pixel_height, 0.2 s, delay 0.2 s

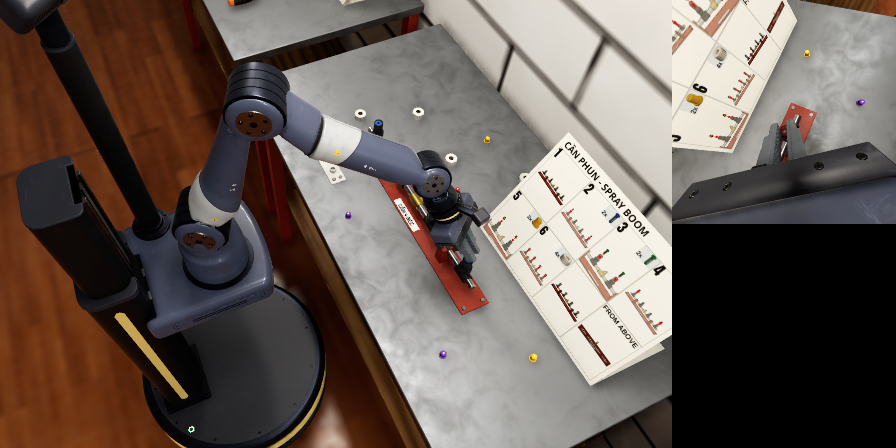R 275 988 570, 49 84 -24, -45 0 -89, 11. Base. Camera 1130, 0 84 54, 100 0 0

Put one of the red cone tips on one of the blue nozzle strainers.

R469253134500500500497 B500500500
